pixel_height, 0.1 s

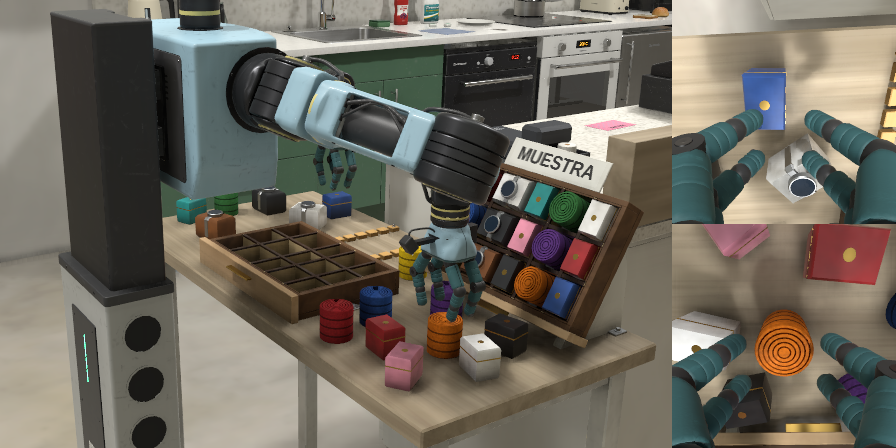R 178 575 1330, 0 100 0, -55 0 83, 55, tips 19 -36 131, 19 35 131, -19 35 131, -19 -35 131. L 2 569 2014, 0 100 -1, 51 0 -86, 30, tips 19 23 131, 19 -23 131, -19 -23 131, -19 23 131. Base. Camera 662, 0 32 95, 100 -1 0

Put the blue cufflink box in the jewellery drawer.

R445301087500500500501t500500500i500500500m500500500r500500500 L336180086501500500501t500501500i500500500m500500500r500500500 B500500500
